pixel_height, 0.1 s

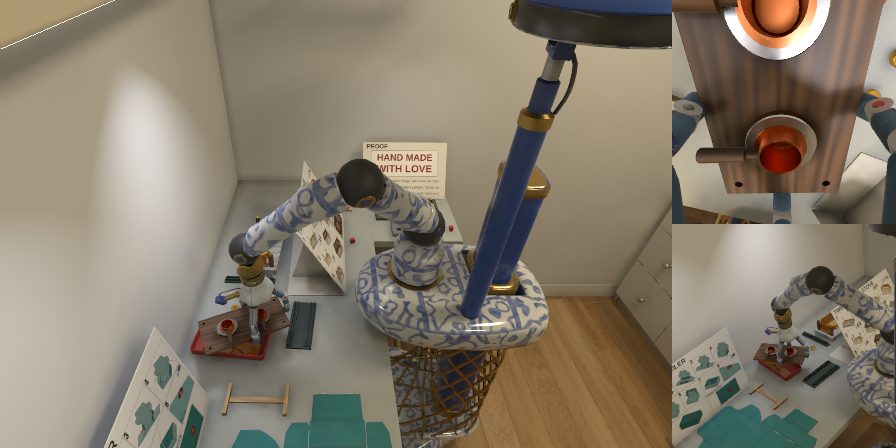R -186 874 699, 7 100 3, 9 -3 99, 122, tips 0 -74 147, 60 32 148, -56 30 148. Base. Camera 993, 1 62 78, 100 -1 0

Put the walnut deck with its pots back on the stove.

R260302120501488501485t502518503i480479501m507493501 B500500500
